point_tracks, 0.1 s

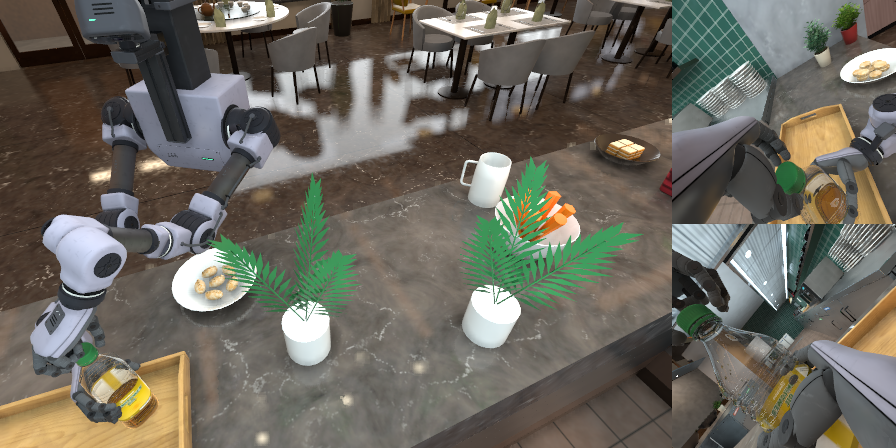R -455 349 751, 100 6 -4, -7 62 -78, 73, tips 17 2 124, 25 91 125, 5 88 126, -15 89 122, -38 93 108. L -473 239 652, 1 74 67, 71 -48 52, 44, tips 15 -17 124, 23 -75 125, 5 -77 125, -11 -40 63, -27 -38 57. Base. Camera 883, -2 -75 -66
0: (67.8, 381.9, 0.756)
1: (133.1, 365.9, 0.787)
2: (109.6, 408.7, 0.715)
3: (0.017, 0.002, 0.124)
4: (0.025, 0.091, 0.125)
5: (0.005, 0.088, 0.126)
6: (-0.015, 0.089, 0.122)
7: (-0.038, 0.093, 0.108)
10: (43.3, 314.9, 0.572)
11: (98.4, 340.3, 0.669)
12: (60.8, 363.6, 0.636)
13: (0.015, -0.017, 0.124)
14: (0.023, -0.075, 0.125)
15: (0.005, -0.077, 0.125)
16: (-0.011, -0.040, 0.063)
17: (-0.027, -0.038, 0.057)
base: (0.000, 0.000, 0.000)

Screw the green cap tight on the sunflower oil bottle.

0: (67.4, 382.0, 0.755)
1: (131.1, 369.2, 0.780)
2: (111.3, 405.2, 0.720)
3: (0.018, 0.045, 0.118)
4: (0.023, 0.070, 0.125)
5: (0.005, 0.068, 0.123)
6: (-0.015, 0.083, 0.121)
7: (-0.039, 0.090, 0.108)
10: (42.6, 315.2, 0.572)
11: (94.9, 338.7, 0.672)
12: (63.7, 367.2, 0.630)
13: (0.015, -0.018, 0.124)
14: (0.023, -0.076, 0.125)
15: (0.005, -0.076, 0.125)
16: (-0.011, -0.040, 0.066)
17: (-0.027, -0.038, 0.059)
